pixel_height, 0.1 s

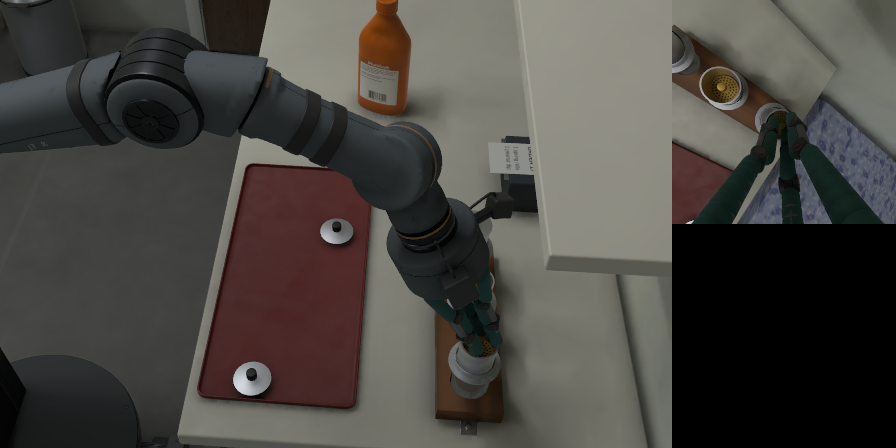R 177 842 530, 40 91 -9, 89 -41 -21, 14. Camera 979, 0 76 64, 100 0 0

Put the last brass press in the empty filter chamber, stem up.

R481335138500500500514
